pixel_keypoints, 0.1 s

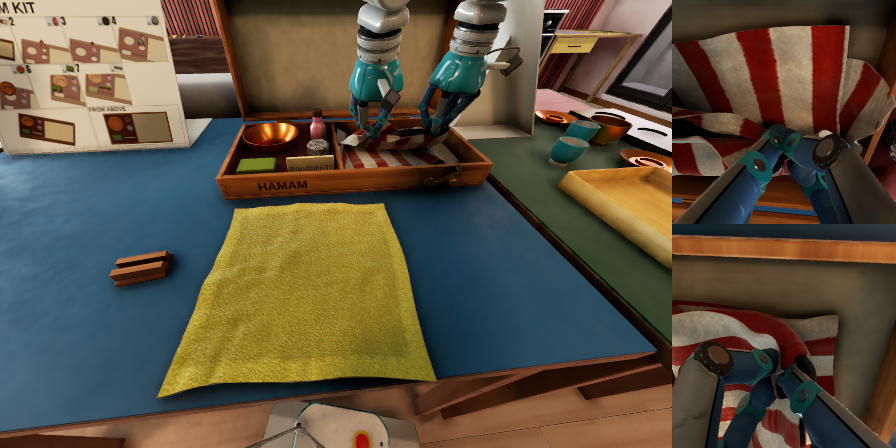R 202 -187 444, -2 63 77, -61 60 -51, 3, tips 0 -10 119, -3 0 124, 0 6 123, -11 0 116. L 70 -178 432, 7 54 84, -63 68 -38, 2, tips 0 3 123, 4 0 127, 0 -12 119, -10 0 116. Base. Head 8 45. Camera 253, 0 -71 -71

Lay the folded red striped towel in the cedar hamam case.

R629260516605367499602371505t500524480i455500445m500459453r529500477 L538266512531374505535368501t500467468i448500441m500533470r526500478 B500500500
